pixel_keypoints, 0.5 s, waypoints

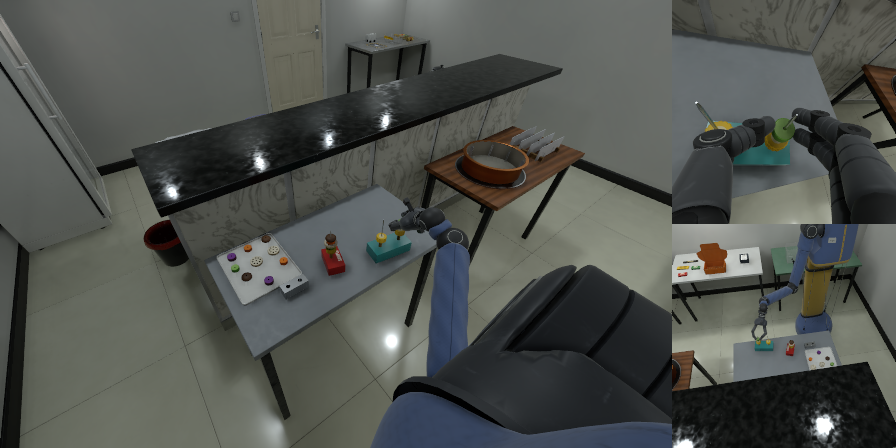R 260 -15 1198, -14 -1 99, 90 -43 13, 22, tips 0 -23 176, 15 19 177, -15 23 178. Base. Head -38 42. Camera 956, 0 -74 -67

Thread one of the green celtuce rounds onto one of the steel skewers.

R575502516561502515567499514t500505499i500500500m500493498 B500500500
